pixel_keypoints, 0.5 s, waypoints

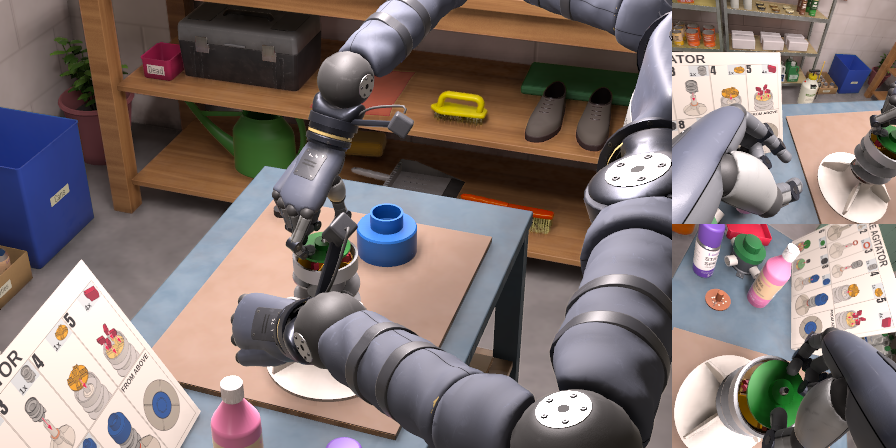R -17 28 1492, 12 78 61, -63 54 -56, 22, tips 16 21 107, 16 73 108, 6 43 70, -10 41 61, -21 40 55. L -53 114 1262, 24 22 95, 95 13 -27, 8, tips 15 -30 124, 16 -64 125, 6 -43 74, -10 -40 66, -22 -39 59. Base. Camera 1040, -4 -84 -54

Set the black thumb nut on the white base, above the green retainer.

R474414497497509498475538496t500500500i500500500m500500503r500500503l500500504 L420626500466652500439645501t500500500i499499500m500500500r500500500l500500499 B500500500
